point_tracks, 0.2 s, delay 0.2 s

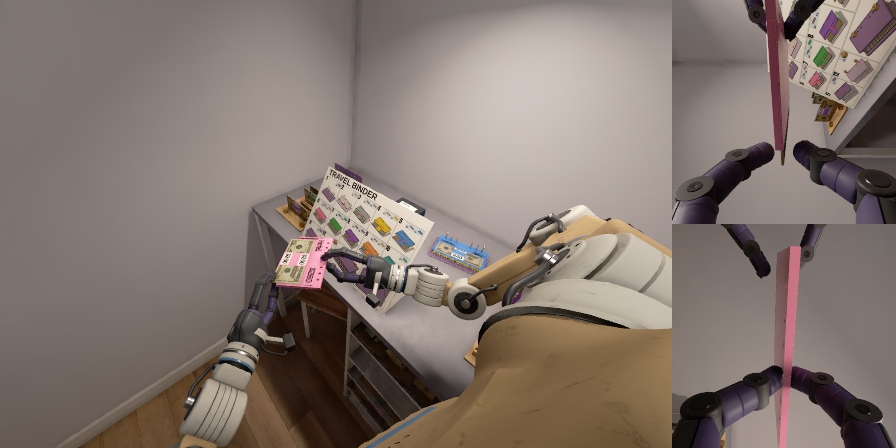R -22 87 591, -96 -20 20, 5 -82 -57, 0, tips 0 -6 144, 0 8 146. L -135 127 544, 15 -60 79, 6 80 59, 14, tips 0 15 146, 0 -15 147. Base. Head -40 39. Camera 669, 0 -77 -63
0: (376.1, 272.6, 0.567)
1: (325.3, 263.3, 0.597)
2: (325.6, 257.0, 0.585)
3: (0.000, -0.006, 0.144)
4: (0.000, 0.008, 0.146)
10: (248.8, 334.2, 0.449)
11: (273.9, 286.8, 0.554)
12: (270.6, 276.4, 0.534)
13: (0.000, 0.015, 0.146)
14: (0.000, -0.015, 0.147)
base: (0.000, 0.000, 0.000)
head: (-0.701, 0.681)

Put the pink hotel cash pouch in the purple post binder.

0: (376.1, 272.6, 0.567)
1: (325.3, 263.2, 0.597)
2: (325.6, 256.9, 0.585)
3: (0.000, 0.020, 0.128)
4: (0.000, -0.036, 0.110)
10: (257.1, 335.5, 0.439)
11: (280.8, 289.1, 0.547)
12: (278.0, 277.9, 0.528)
14: (0.000, -0.015, 0.146)
head: (-0.699, 0.681)
